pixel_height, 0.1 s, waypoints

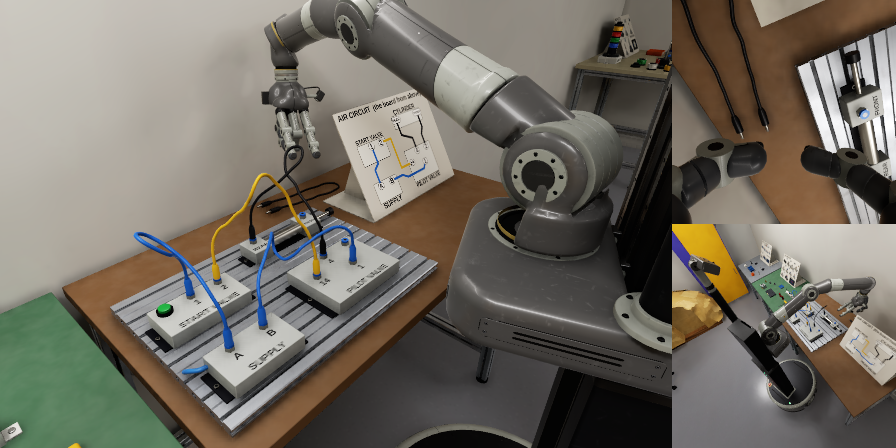R -127 414 1109, 0 98 -19, 39 -17 -90, 26, tips 0 -26 158, 30 122 159, 0 23 160, -30 124 157. Base. Camera 590, 0 50 87, 100 1 0

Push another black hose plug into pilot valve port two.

R288165130502504501501t500500500i500503497m500500500r500501500 B500500500
